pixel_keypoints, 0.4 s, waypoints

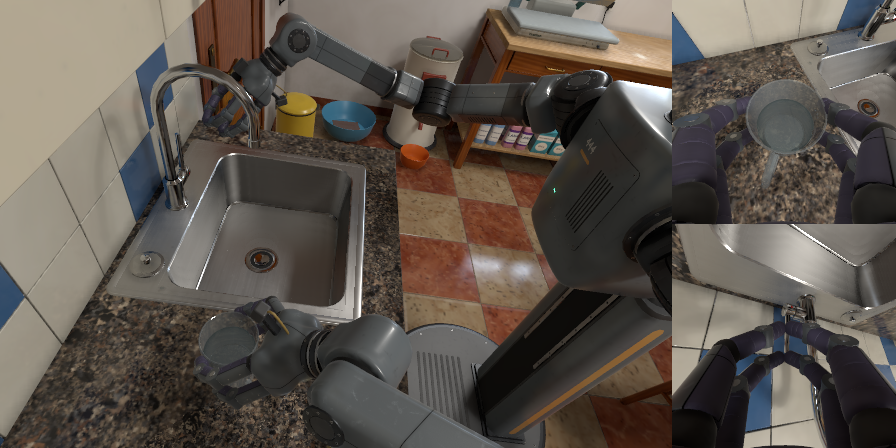R -277 -233 913, -73 64 26, 39 70 -60, 0, tips 22 -6 175, 22 10 176, -22 8 175, -22 -8 175. L -164 193 617, -77 15 62, 42 -61 67, 76, tips 22 50 176, 22 -45 176, -22 -45 176, -22 48 176. Camera 855, 13 -69 -71

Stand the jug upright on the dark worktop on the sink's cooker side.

R415293500378336519385364479t500460503i500536502m500540502r500460502 L448688499413644502375723497t500502500i500499500m500499500r500501500
